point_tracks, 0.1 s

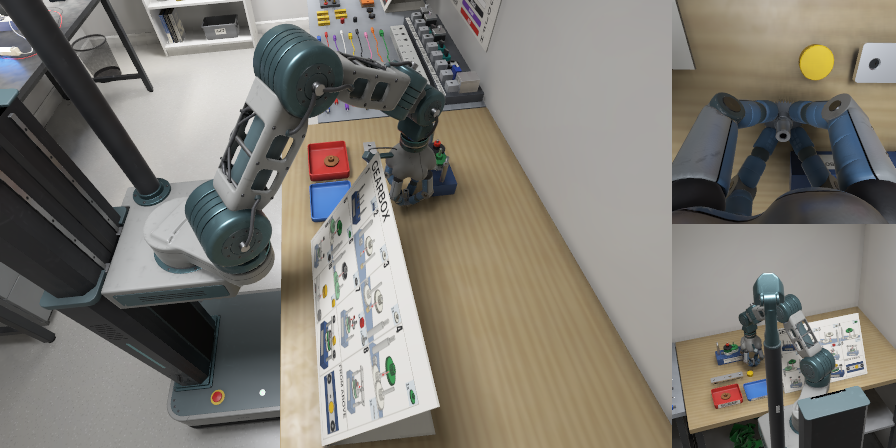R 173 -75 885, 5 60 80, 64 -63 44, 23, tips 0 -22 158, 20 0 158, 0 20 158, -21 0 158. Base. Camera 1553, -5 -60 -80
0: (410.3, 156.7, 0.790)
1: (399.9, 198.1, 0.876)
2: (409.4, 187.9, 0.894)
3: (0.000, -0.022, 0.158)
4: (0.020, 0.000, 0.158)
5: (0.000, 0.020, 0.158)
6: (-0.021, 0.000, 0.158)
base: (0.000, 0.000, 0.000)

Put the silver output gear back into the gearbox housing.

0: (412.1, 149.3, 0.774)
1: (403.0, 190.4, 0.864)
2: (409.3, 183.7, 0.876)
3: (0.000, -0.012, 0.154)
4: (0.007, 0.000, 0.152)
5: (0.000, 0.007, 0.152)
6: (-0.007, 0.000, 0.151)
